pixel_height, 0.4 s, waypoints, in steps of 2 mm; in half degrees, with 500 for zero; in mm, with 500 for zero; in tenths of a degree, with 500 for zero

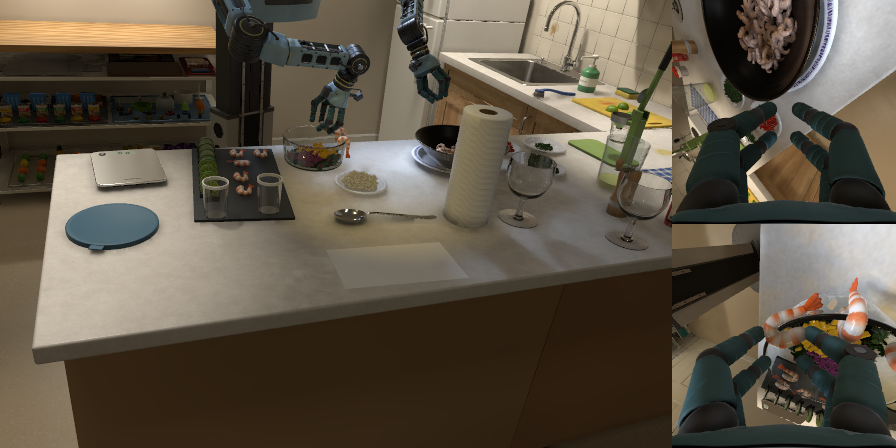R 8 567 1679, -37 92 12, 49 31 -82, 39, tips 19 -27 131, 19 28 131, -19 22 130, -19 -23 130. L 376 497 1846, 49 81 -32, -66 58 47, 15, tips 19 16 131, 19 -15 131, -19 -16 131, -19 15 131. Base. Camera 1570, 4 47 88, 100 -9 0

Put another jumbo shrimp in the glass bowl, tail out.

R320123501500500500516t500491500i500507500m500512501r500489501 L437095536500500500500t500500500i500500500m500500500r500500500 B500500500
